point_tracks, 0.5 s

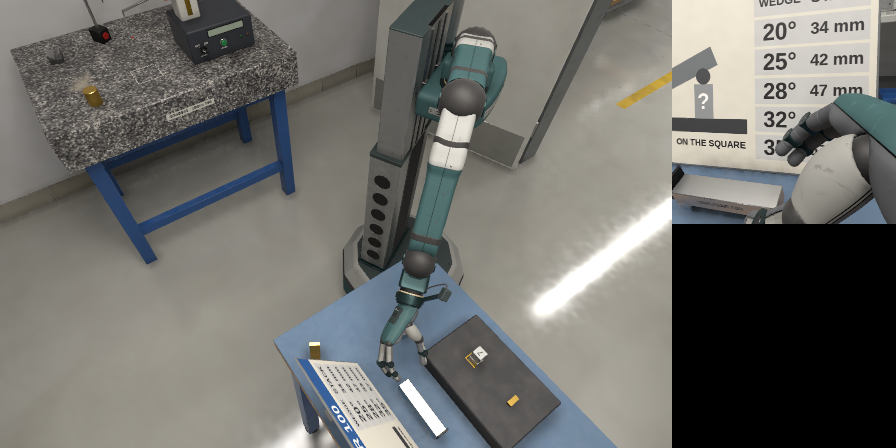R 164 320 968, 34 93 13, -89 36 -28, 56, tips 15 11 125, 21 82 126, 4 82 125. Base. Camera 1047, 0 -61 -79
0: (391.0, 317.5, 0.952)
1: (422.3, 358.3, 0.978)
2: (393.8, 373.8, 0.957)
3: (0.015, 0.011, 0.125)
4: (0.021, 0.082, 0.126)
5: (0.004, 0.082, 0.125)
base: (0.000, 0.000, 0.000)

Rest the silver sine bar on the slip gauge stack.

0: (387.0, 321.0, 0.959)
1: (417.7, 363.2, 0.980)
2: (390.3, 377.1, 0.961)
3: (0.015, 0.013, 0.125)
4: (0.022, 0.080, 0.126)
5: (0.004, 0.081, 0.125)
